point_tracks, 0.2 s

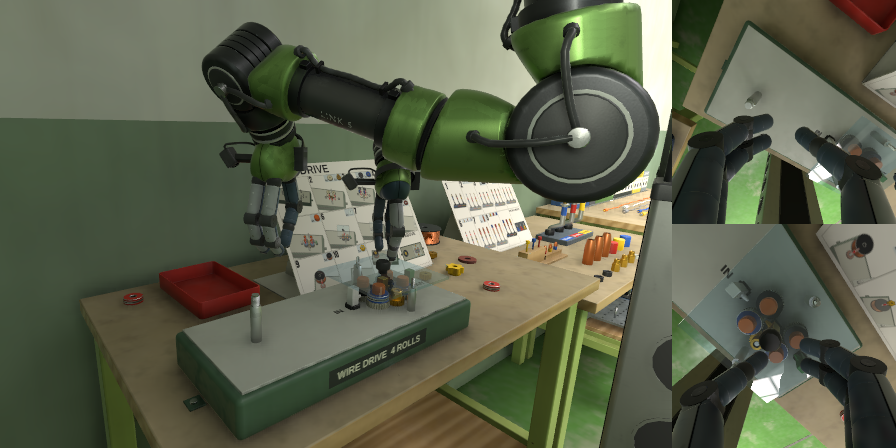R 92 40 733, -2 97 24, -11 -25 96, 31, tips 0 -25 145, 12 24 146, -12 24 147. L -82 23 595, -3 97 24, 37 -21 90, 22, tips 0 20 146, 12 -19 146, -12 -20 147. Base. Camera 360, 3 -97 -24
0: (391.6, 177.3, 0.704)
1: (391.3, 250.1, 0.708)
2: (384.5, 241.3, 0.758)
3: (0.000, -0.025, 0.145)
4: (0.012, 0.024, 0.146)
5: (-0.012, 0.024, 0.147)
10: (276.7, 153.9, 0.567)
11: (284.5, 235.6, 0.614)
12: (269.7, 242.9, 0.576)
13: (0.000, 0.020, 0.146)
14: (0.012, -0.019, 0.146)
15: (-0.012, -0.020, 0.147)
base: (0.000, 0.000, 0.000)

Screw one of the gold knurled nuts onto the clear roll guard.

0: (401.8, 170.7, 0.745)
1: (399.7, 239.4, 0.749)
2: (396.3, 231.9, 0.799)
3: (0.000, -0.025, 0.146)
5: (-0.012, 0.023, 0.147)
10: (276.9, 153.9, 0.567)
11: (284.5, 235.6, 0.614)
12: (270.0, 242.8, 0.576)
14: (0.012, -0.019, 0.147)
